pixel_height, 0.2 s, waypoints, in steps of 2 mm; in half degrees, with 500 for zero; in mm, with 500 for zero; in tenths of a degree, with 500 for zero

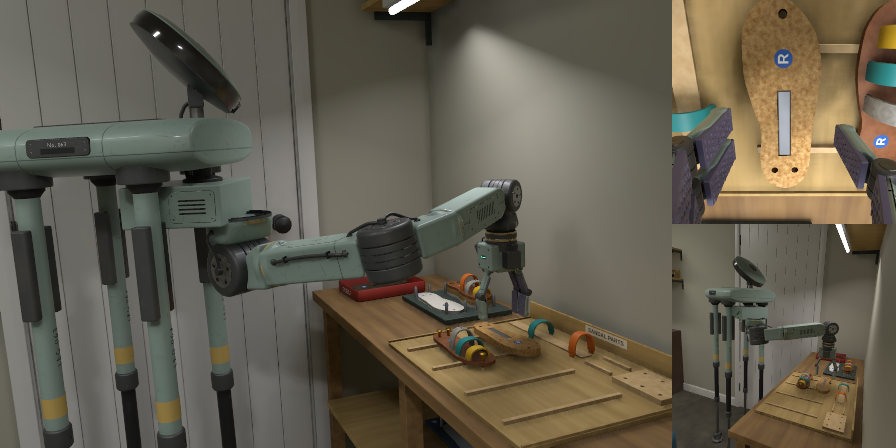R 332 376 1162, 0 100 0, -95 0 -31, 78. Base. Camera 1259, -1 15 99, 100 6 0

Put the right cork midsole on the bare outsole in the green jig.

R503312440500500500503 B500500500
